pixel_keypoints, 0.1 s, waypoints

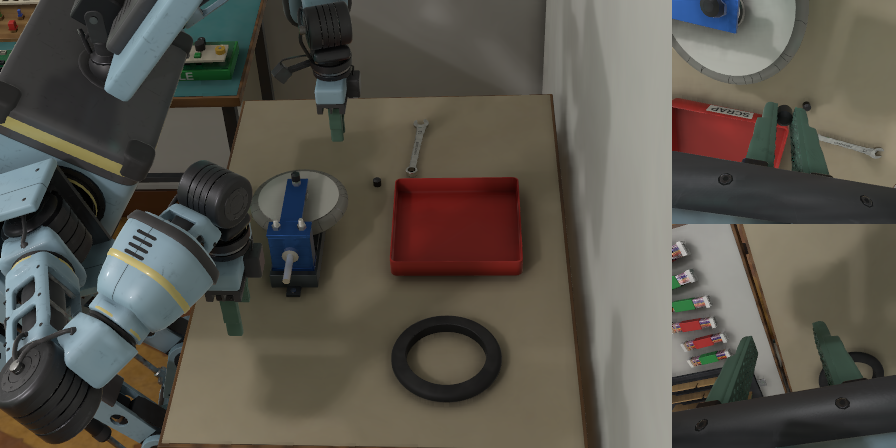R -133 118 1527, 8 74 66, 9 -67 74, 52. L 3 -161 1927, 8 75 66, 10 -66 74, 14. Base. Camera 1322, -9 -75 -66

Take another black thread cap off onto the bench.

R389531500398656500406599500 L523259543529339538528348544 B500500500
